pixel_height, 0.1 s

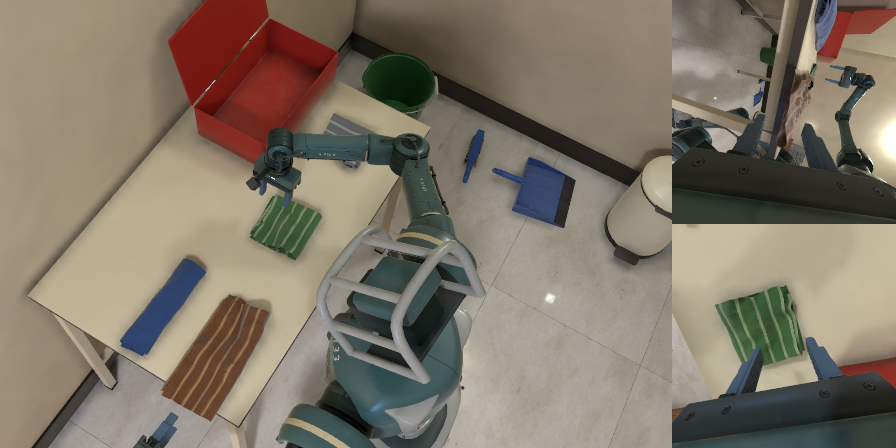R -41 1653 954, -6 99 -9, -88 -1 48, 60. L -256 1746 396, 48 26 84, 14 -96 22, 52. Base. Camera 1758, 6 88 47, 100 -7 0

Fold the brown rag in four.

R274195106 L171422012500500500500
